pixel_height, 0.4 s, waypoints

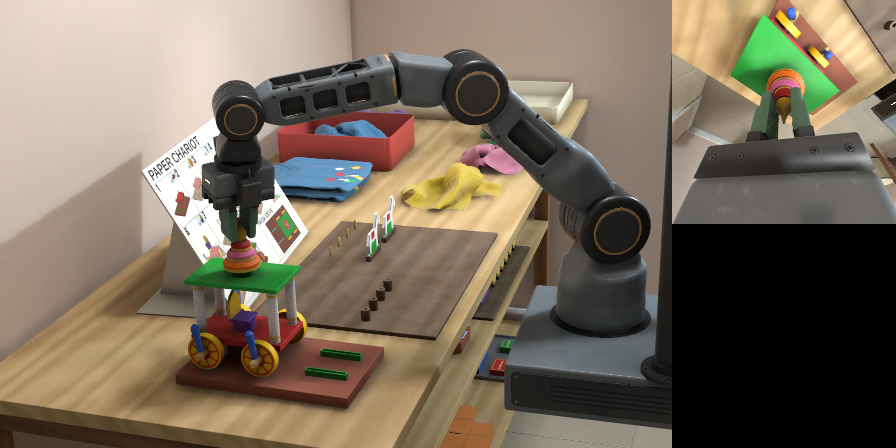R -176 582 1570, -9 99 12, 87 2 49, 19. Base. Camera 815, -2 35 94, 100 5 0

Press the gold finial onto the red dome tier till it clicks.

R238233223500500498481 B500500500
